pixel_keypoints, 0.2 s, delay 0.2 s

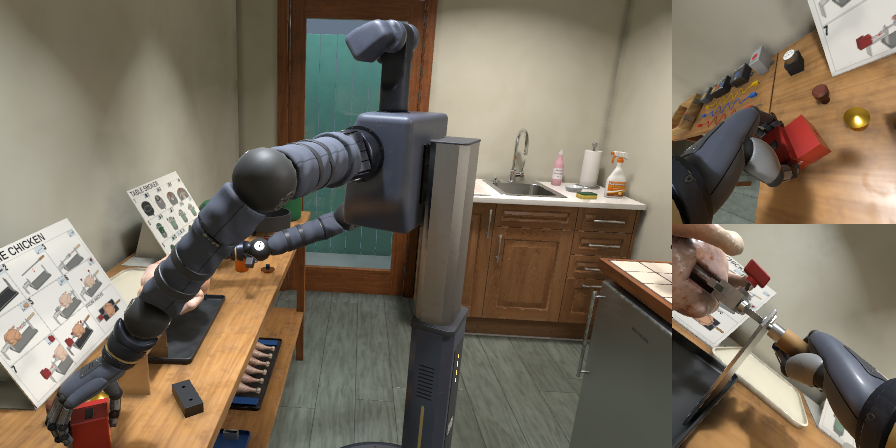R -450 130 1441, -78 62 3, -59 -72 -36, 0, tips 48 81 83, 20 39 66, 6 37 65, -9 35 64, -20 32 58. L -420 343 814, -4 96 27, 92 -7 37, 50, tips 16 -14 124, 20 -79 125, 4 -79 125, -13 -78 121, -28 -75 109. Base. Camera 613, 4 -96 -27

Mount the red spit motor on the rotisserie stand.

R383525501354565499350558499t498506492i501501493m501504495r500503498l501503498 L245659482271749479234759486t503459487i500524495m500513497r501506499l500500500 B500500500
